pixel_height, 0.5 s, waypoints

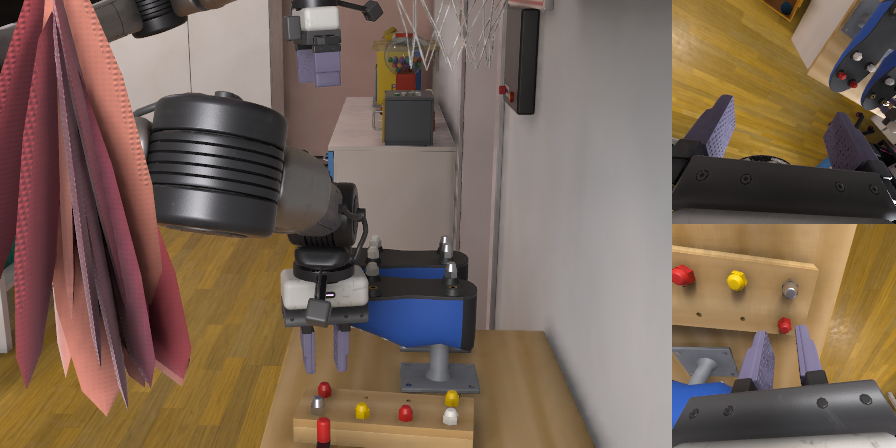R -16 421 933, 0 100 0, -99 0 -14, 25. L -28 139 1351, 5 100 -3, 27 -4 -96, 94. Camera 500, 0 27 96, 100 1 0

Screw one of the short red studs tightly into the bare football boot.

R323382045500502500500 L318075362
